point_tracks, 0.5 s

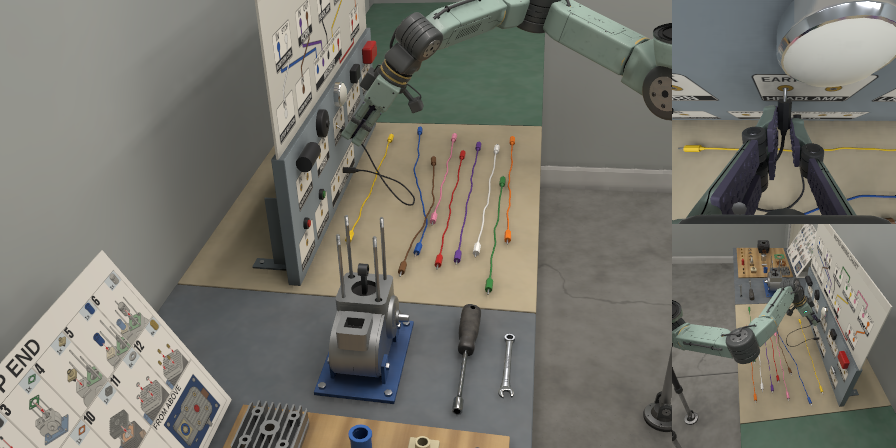R 40 -192 1584, -48 67 57, 24 -52 82, 11. Base. Camera 812, -8 -85 -52
0: (384.1, 86.8, 1.516)
1: (352.8, 134.3, 1.571)
2: (356.0, 128.0, 1.597)
base: (0.000, 0.000, 0.000)

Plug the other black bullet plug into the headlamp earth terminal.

0: (392.0, 83.5, 1.511)
1: (354.8, 126.2, 1.567)
2: (356.6, 122.3, 1.584)
